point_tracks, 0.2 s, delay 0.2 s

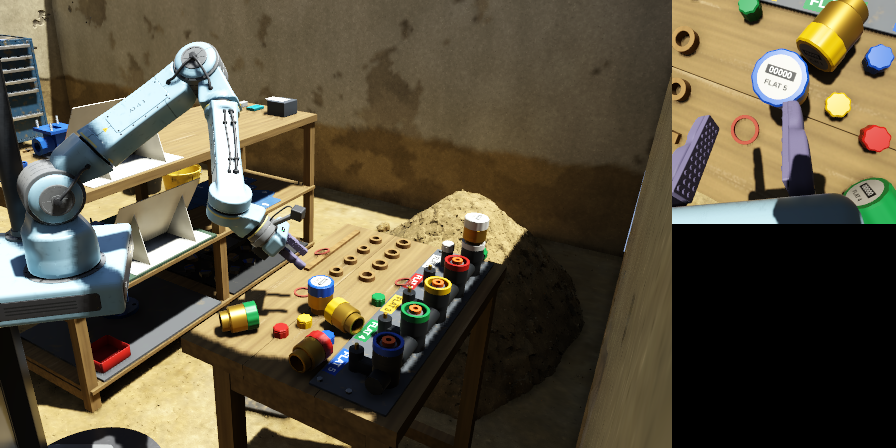R -77 81 1164, 71 64 28, -1 42 -91, 53. Base. Camera 674, 3 -91 -41
0: (255.5, 225.0, 1.130)
1: (299.7, 253.5, 1.197)
2: (297.1, 270.1, 1.131)
base: (0.000, 0.000, 0.000)

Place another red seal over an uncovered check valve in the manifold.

0: (242.8, 230.2, 1.188)
1: (287.9, 253.4, 1.255)
2: (286.6, 268.8, 1.189)
